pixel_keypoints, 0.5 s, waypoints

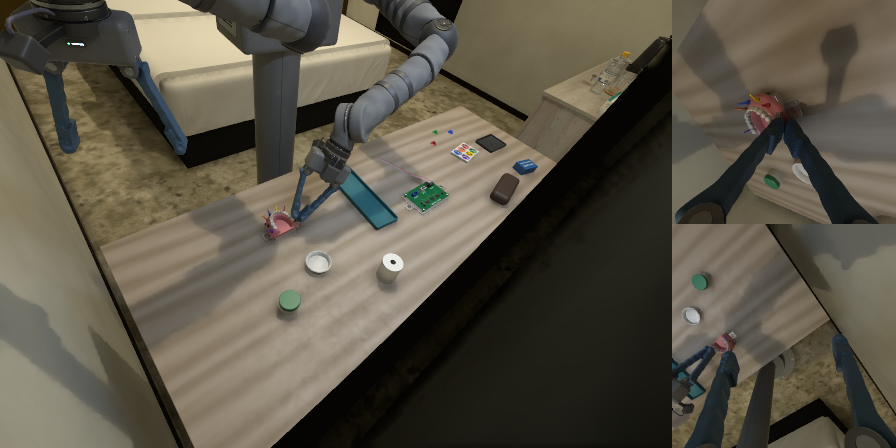R -300 -117 441, -16 65 75, -97 5 -25, 124. L -92 -25 757, -52 79 33, 82 35 46, 1. Camera 609, 16 -64 -75

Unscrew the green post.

R256245500 L487422501463482503461485498
